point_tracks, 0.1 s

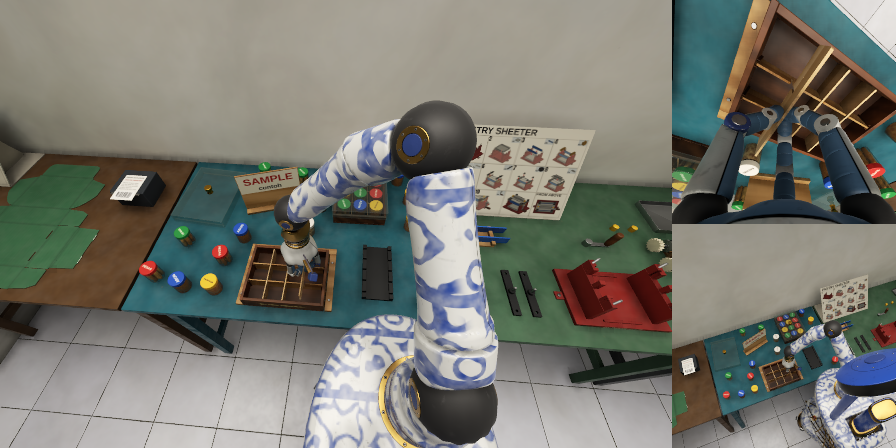R -93 122 782, -1 58 81, -100 -7 4, 0, tips 0 -8 146, 5 4 146, -5 4 145. Base. Camera 795, 0 -58 -81
0: (297.5, 244.6, 0.685)
1: (305.4, 267.1, 0.782)
2: (298.3, 266.6, 0.783)
3: (0.000, -0.008, 0.146)
4: (0.005, 0.004, 0.146)
5: (-0.005, 0.004, 0.145)
base: (0.000, 0.000, 0.000)

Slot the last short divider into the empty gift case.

0: (297.2, 246.2, 0.684)
1: (310.5, 267.6, 0.783)
2: (293.7, 266.4, 0.785)
3: (0.000, 0.016, 0.130)
4: (-0.021, -0.012, 0.122)
5: (0.021, -0.012, 0.122)
